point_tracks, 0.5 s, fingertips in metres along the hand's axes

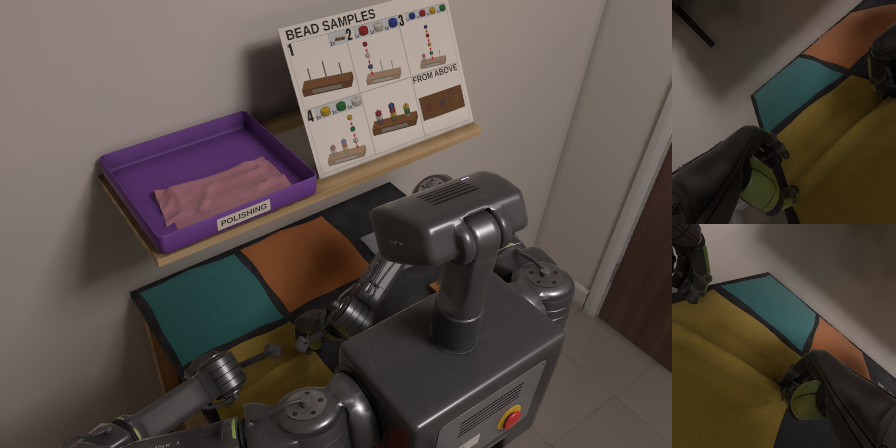R -58 277 1374, -6 78 63, -62 -52 59, 0, tips 14 55 118, 20 60 126, 3 61 124, -12 55 121, -27 57 109. L -226 332 1272, 2 75 67, 51 57 -65, 39, tips 15 -20 124, 21 -74 125, 4 -74 125, -12 -74 122, -28 -76 109. Base. Camera 1119, 2 -76 -65
0: (309.7, 313.9, 1.299)
1: (310.7, 355.5, 1.368)
2: (305.2, 349.6, 1.380)
3 thumb: (0.014, 0.055, 0.118)
4 index: (0.020, 0.060, 0.126)
5 middle: (0.003, 0.061, 0.124)
6 ring: (-0.012, 0.055, 0.121)
7 little: (-0.027, 0.057, 0.109)
10: (211.9, 353.8, 1.192)
11: (226.7, 401.8, 1.253)
12: (215.0, 380.0, 1.291)
13 thumb: (0.015, -0.020, 0.124)
14 index: (0.021, -0.074, 0.125)
15 middle: (0.004, -0.074, 0.125)
16 ring: (-0.012, -0.074, 0.122)
17 little: (-0.028, -0.076, 0.109)
base: (0.000, 0.000, 0.000)

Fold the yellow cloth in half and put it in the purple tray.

0: (309.7, 314.5, 1.300)
1: (311.0, 356.1, 1.369)
2: (305.5, 350.2, 1.381)
3 thumb: (0.019, 0.076, 0.104)
4 index: (0.020, 0.035, 0.115)
5 middle: (0.004, 0.052, 0.120)
10: (211.6, 353.1, 1.195)
11: (228.2, 405.0, 1.249)
12: (212.8, 376.4, 1.299)
13 thumb: (0.015, -0.010, 0.124)
14 index: (0.021, -0.083, 0.125)
15 middle: (0.004, -0.083, 0.125)
16 ring: (-0.012, -0.084, 0.122)
17 little: (-0.028, -0.086, 0.109)
